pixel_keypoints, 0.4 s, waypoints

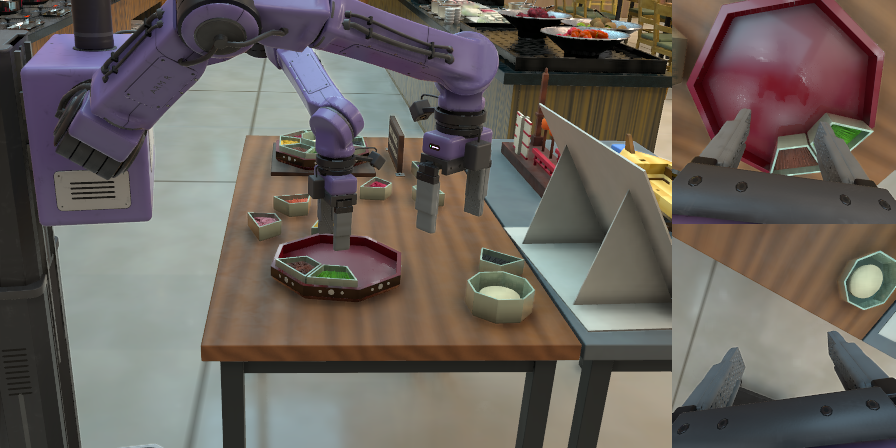R 164 -14 1066, -3 92 38, 74 -23 63, 94. L -5 20 1369, -3 93 37, 35 36 -87, 72. Base. Camera 1413, 3 -93 -38

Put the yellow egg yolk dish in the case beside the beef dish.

R621362500 L496395577514490589476474562 B500500500
